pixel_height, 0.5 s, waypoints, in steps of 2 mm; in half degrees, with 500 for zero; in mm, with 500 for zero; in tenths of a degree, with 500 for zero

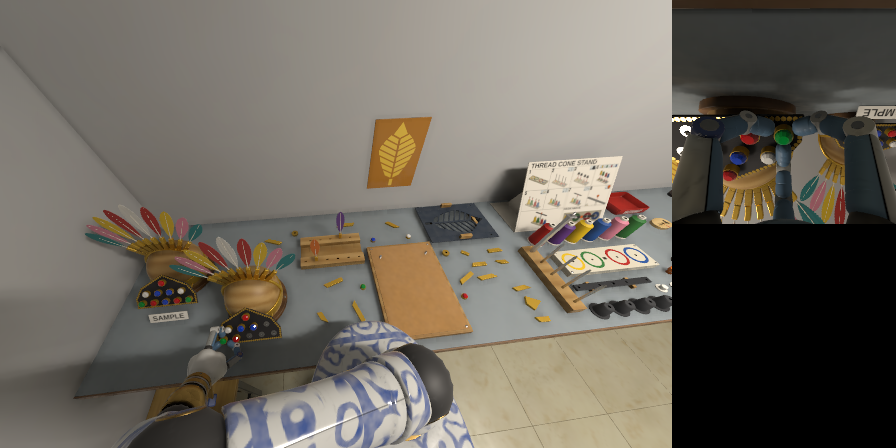R -329 718 191, -9 61 79, -89 -40 21, 23, tips 0 -20 132, 17 9 132, -17 9 132. Base. Camera 1609, 0 74 67, 100 0 0

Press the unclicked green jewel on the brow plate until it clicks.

R222341450500500500501t500499500i501500500m499500500 B500500500
